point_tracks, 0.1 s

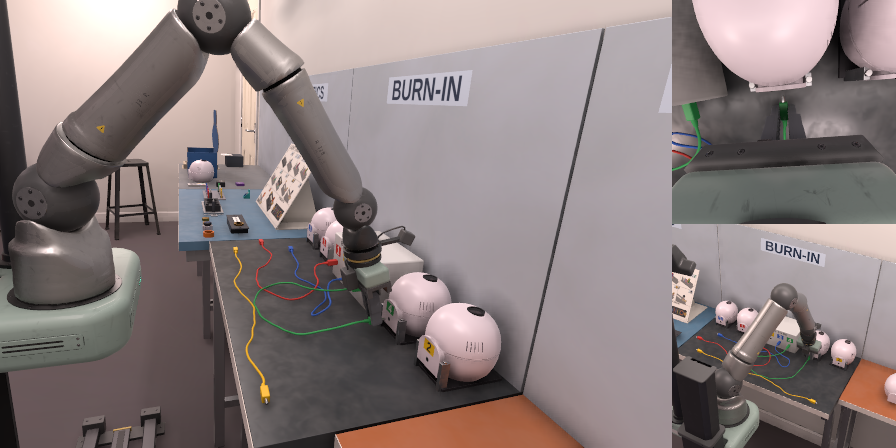R 73 178 803, 18 92 34, 32 27 -91, 11. Base. Camera 425, 7 -96 -27
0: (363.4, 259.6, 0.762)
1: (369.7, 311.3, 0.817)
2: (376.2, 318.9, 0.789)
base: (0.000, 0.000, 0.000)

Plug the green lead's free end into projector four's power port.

0: (363.5, 260.1, 0.762)
1: (370.4, 313.0, 0.813)
2: (374.8, 317.9, 0.795)
